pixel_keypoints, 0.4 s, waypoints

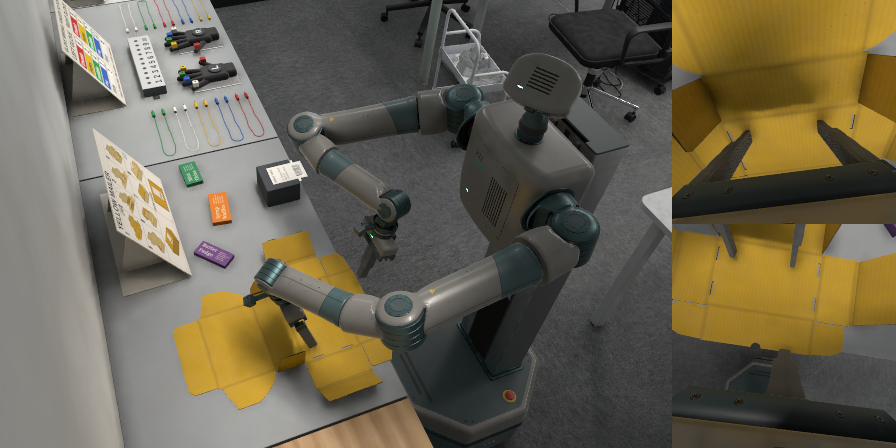R 75 137 1717, -27 71 65, -39 -70 60, 0. L -89 267 1641, 23 55 80, -39 -70 60, 120. Base. Camera 1427, 4 -66 -75

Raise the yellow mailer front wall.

R546527508533575507530567506 L453621507457619508477684505 B500500500
